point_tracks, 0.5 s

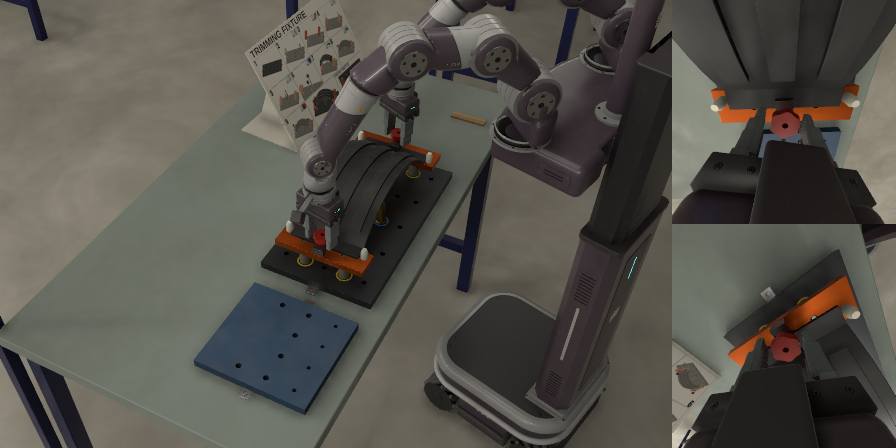R 156 -227 1960, 1 73 69, 62 54 -57, 50. L -32 28 1695, 1 71 70, 77 44 -47, 50. Base. Camera 1320, 0 -72 -69
0: (399.1, 93.5, 1.878)
1: (387.5, 127.0, 1.980)
2: (405.9, 140.0, 1.940)
10: (318.8, 195.1, 1.612)
11: (332.6, 242.9, 1.679)
12: (308.4, 228.5, 1.712)
base: (0.000, 0.000, 0.000)

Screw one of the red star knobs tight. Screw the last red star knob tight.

0: (399.6, 93.3, 1.877)
1: (384.0, 129.9, 1.969)
2: (410.1, 136.6, 1.949)
10: (319.5, 195.0, 1.612)
11: (336.5, 237.8, 1.690)
12: (305.3, 233.5, 1.701)
